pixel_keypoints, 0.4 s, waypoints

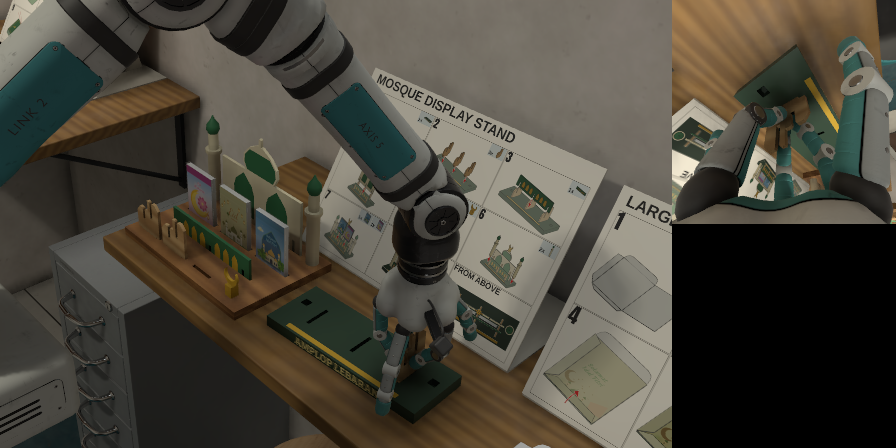R 97 172 1148, -4 79 62, -73 -44 53, 3, tips 0 -8 145, 89 -29 145, 6 8 147, -6 8 148, -89 -29 145. Base. Camera 811, 4 -84 -54

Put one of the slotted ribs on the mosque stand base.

R581598503578706503568695501t499508495i500500500m495492494r504495497l500500500 B500500500
